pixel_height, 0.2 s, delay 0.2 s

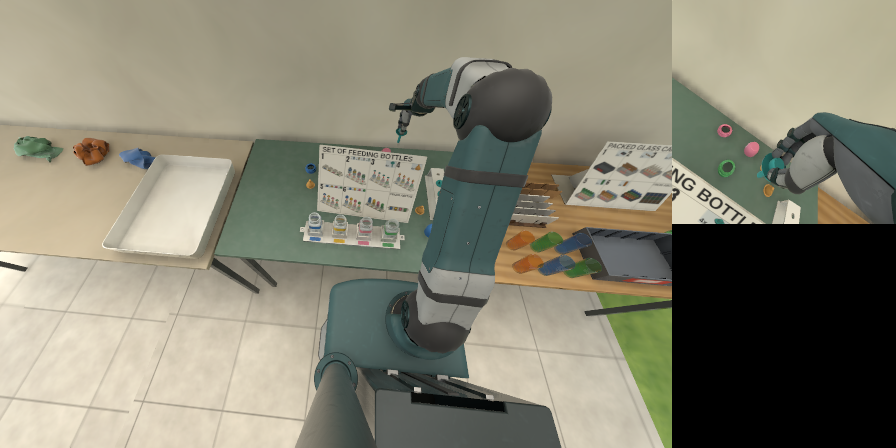R 243 559 690, -4 100 2, 18 -1 98, 14, tips 15 31 124, 24 59 125, 7 60 125. Base. Camera 903, 0 88 47, 100 0 0

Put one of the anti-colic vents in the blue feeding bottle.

R370135348499479500486t501508498i499496499m500495498 B500500500
